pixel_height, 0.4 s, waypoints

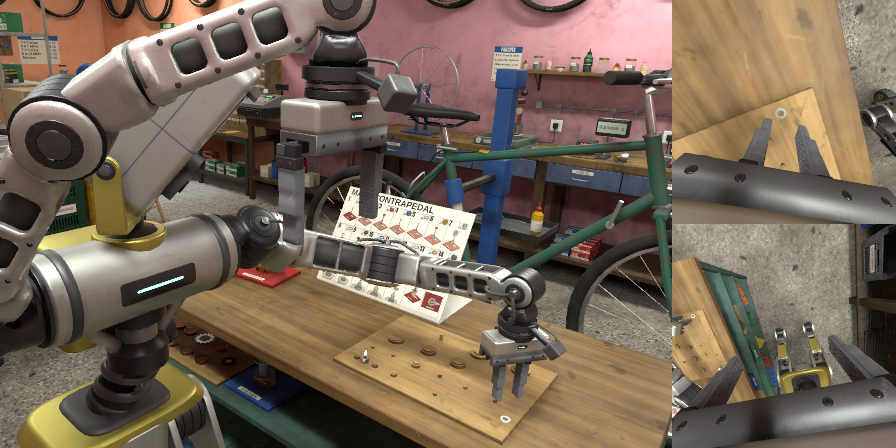R 3 164 533, 0 100 0, -64 0 -77, 110. L 337 589 855, 0 100 0, -97 0 -25, 32. Base. Camera 661, 1 31 95, 100 -3 0

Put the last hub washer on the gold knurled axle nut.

R333217497 L505413020501500500500 B500500500
